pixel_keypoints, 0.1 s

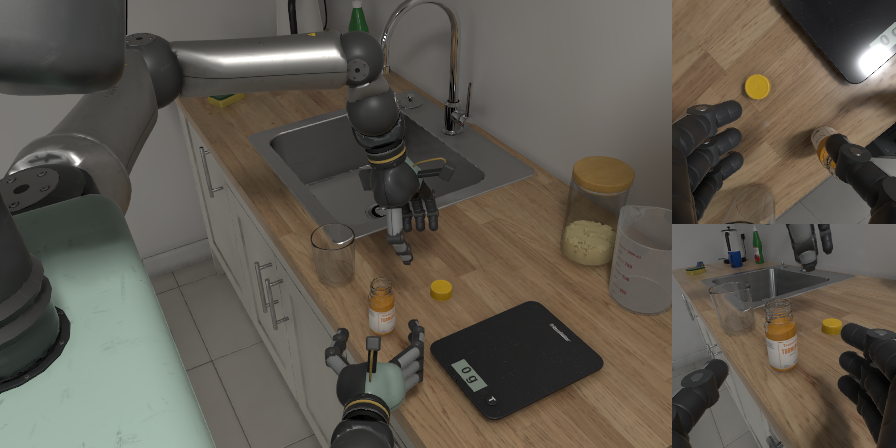R 63 170 955, 15 -47 87, 99 3 -16, 87, tips 0 -54 145, 23 51 147, 0 51 147, -23 51 147. L 124 22 1043, 31 80 51, -34 59 -73, 65, tips 0 42 145, 23 -40 147, 0 -41 147, -23 -40 147. Camera 790, -7 -81 -59

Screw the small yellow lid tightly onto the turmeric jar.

R533740520506656518579662518t500500500i500500500m500500500r500500500 L590426519588542523604494525t500501500i500500500m500499500r500499500
